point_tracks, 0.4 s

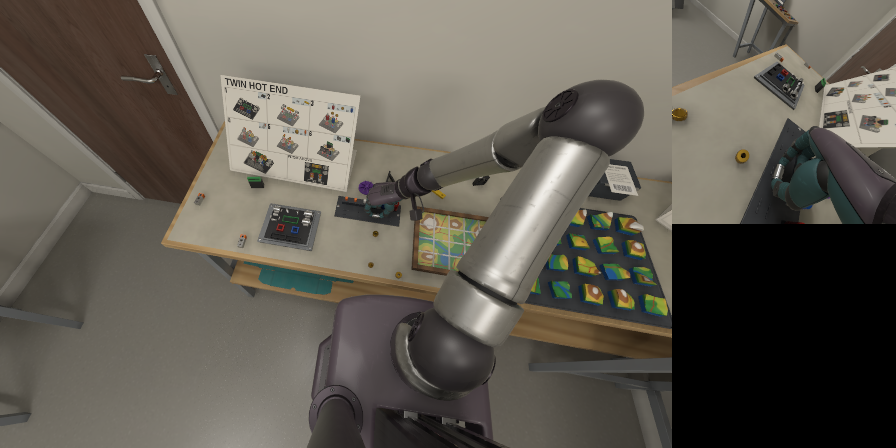R 128 -31 884, 0 47 88, -98 -16 8, 8, tips 15 30 124, 16 64 125, 7 44 66, -10 40 58, -21 40 53. Base. Camera 791, 0 -47 -88
0: (381.1, 191.6, 0.777)
1: (379.9, 213.8, 0.882)
2: (371.0, 212.4, 0.885)
3: (0.015, 0.030, 0.124)
4: (0.016, 0.064, 0.125)
5: (0.007, 0.044, 0.066)
6: (-0.010, 0.040, 0.058)
7: (-0.021, 0.040, 0.053)
base: (0.000, 0.000, 0.000)

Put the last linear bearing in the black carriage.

0: (369.3, 185.0, 0.748)
1: (368.2, 208.5, 0.854)
2: (361.7, 207.5, 0.855)
3: (0.017, 0.046, 0.119)
4: (0.018, 0.048, 0.120)
5: (0.007, 0.045, 0.063)
6: (-0.011, 0.042, 0.057)
7: (-0.021, 0.042, 0.051)
